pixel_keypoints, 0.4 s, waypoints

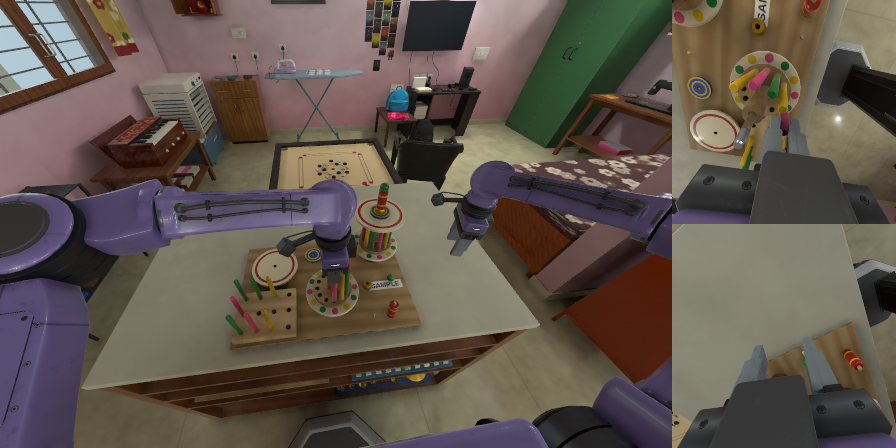R 332 56 625, 0 71 70, -20 69 -70, 48. L -7 116 510, 0 71 70, 13 70 -71, 11. Base. Camera 661, 0 -71 -70

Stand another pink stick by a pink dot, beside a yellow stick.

R636480500 L495532529497586532495575517 B500500500
